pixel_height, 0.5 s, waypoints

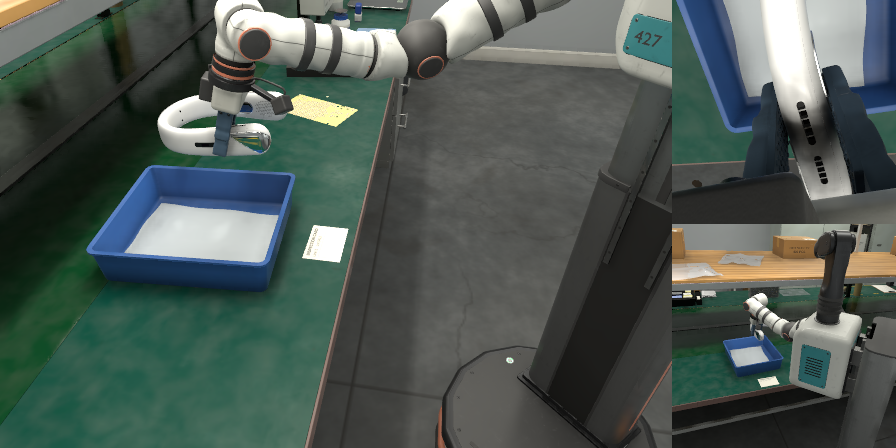R -189 424 755, -26 96 -2, 4 3 100, 27. Camera 640, 0 61 79, 100 0 0

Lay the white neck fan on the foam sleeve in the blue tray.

R185136279504497505473
